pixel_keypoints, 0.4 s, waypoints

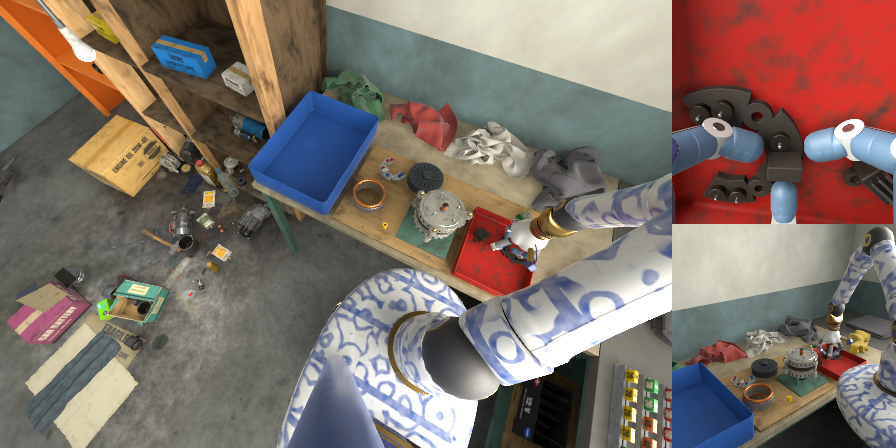R 518 66 785, 2 35 94, -68 -68 27, 32, tips 0 -23 132, 20 12 133, -22 13 133. Base. Camera 770, 0 -40 -91

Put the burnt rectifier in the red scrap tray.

R706502438679530450672517444t500509496i488493493m512493493 B500500500
